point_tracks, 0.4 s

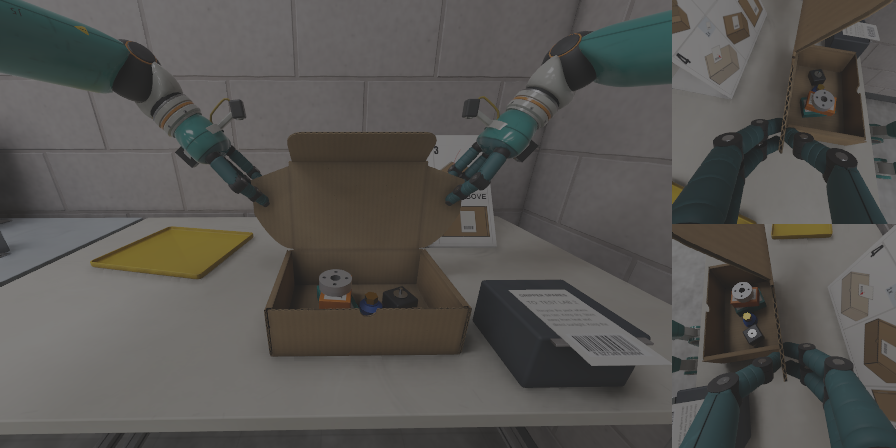R 196 -48 421, -58 75 31, 10 -32 94, 0, tips 0 -8 144, 12 5 145, -12 6 146. L -124 -45 415, 64 69 33, 14 32 -94, 0, tips 0 7 145, 12 -6 146, -12 -8 147. Base. Camera 275, 0 -94 -35
0: (507.0, 133.4, 0.383)
1: (452.7, 196.2, 0.411)
2: (448.7, 193.7, 0.430)
3: (0.000, -0.008, 0.144)
4: (0.012, 0.005, 0.145)
5: (-0.012, 0.006, 0.146)
10: (201.4, 138.7, 0.376)
11: (259.6, 197.6, 0.406)
12: (261.3, 194.9, 0.425)
13: (0.000, 0.007, 0.145)
14: (0.012, -0.006, 0.146)
15: (-0.012, -0.008, 0.147)
base: (0.000, 0.000, 0.000)

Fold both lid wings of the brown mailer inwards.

0: (513.8, 133.0, 0.367)
1: (453.8, 196.8, 0.405)
2: (451.3, 194.1, 0.424)
3: (0.000, 0.019, 0.127)
4: (0.012, -0.016, 0.134)
5: (-0.012, -0.015, 0.134)
10: (196.4, 138.6, 0.358)
11: (259.3, 198.2, 0.400)
12: (259.3, 195.4, 0.418)
13: (0.000, -0.022, 0.126)
14: (0.012, 0.015, 0.134)
15: (-0.012, 0.017, 0.133)
